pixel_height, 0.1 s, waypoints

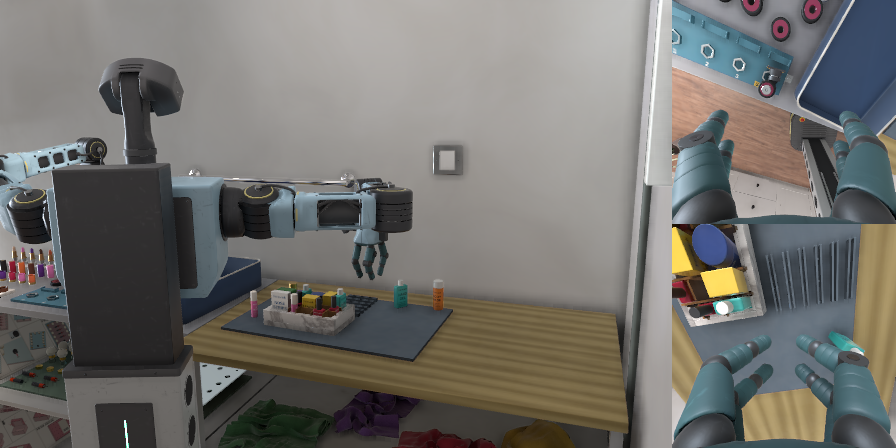R 81 460 1575, 0 100 1, 56 -1 83, 25, tips 19 -21 131, 19 20 131, -19 20 131, -19 -20 131. L -683 345 1690, 0 100 0, 100 0 0, 112, tips 19 66 131, 19 -66 131, -19 -66 131, -19 66 131. Base. Camera 599, 0 20 98, 100 2 0

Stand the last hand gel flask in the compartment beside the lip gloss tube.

R401264137500498499501t500500500i500500500m500501500r500499501 L098226254 B500500500
